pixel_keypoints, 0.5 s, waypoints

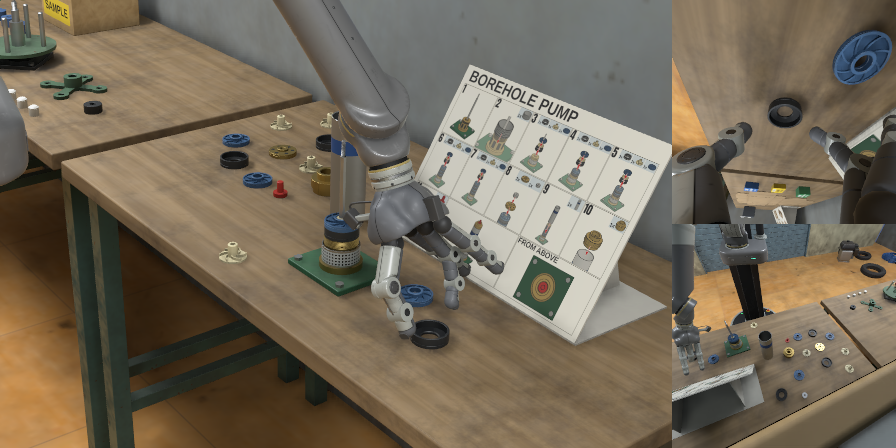R 129 113 1496, 28 95 16, 66 -31 68, 78, tips 0 -56 176, 30 124 157, 0 46 178, -30 124 157. Base. Camera 806, 2 -90 -44

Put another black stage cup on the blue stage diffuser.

R568500500571642501612604499t500505500i500500500m500503501r500499501
